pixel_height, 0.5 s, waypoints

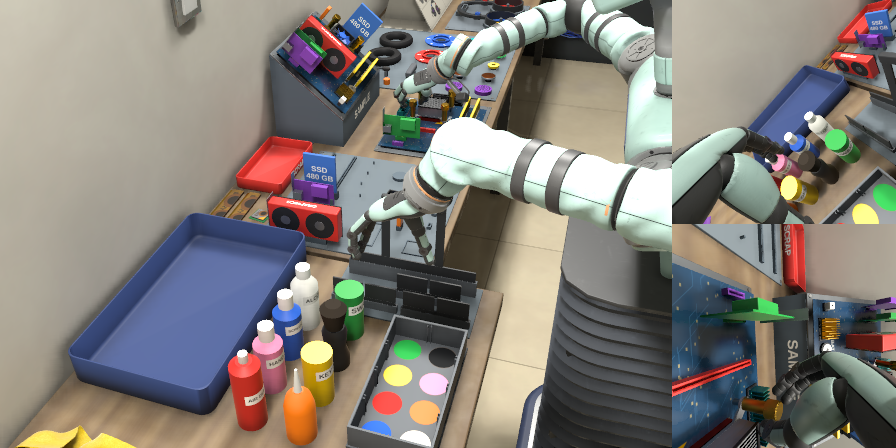R 156 777 1573, 0 82 58, -100 0 -1, 26, tips 13 20 104, 20 59 106, 5 59 105. L 55 607 771, 6 100 -2, 94 -6 -33, 81, tips 13 10 103, 18 -89 104, 3 -90 105. Base. Camera 841, -2 58 81, 100 4 0

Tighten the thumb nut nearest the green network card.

R412101064500500500491t500504500i500494499m500495500 L393253234 B500500500
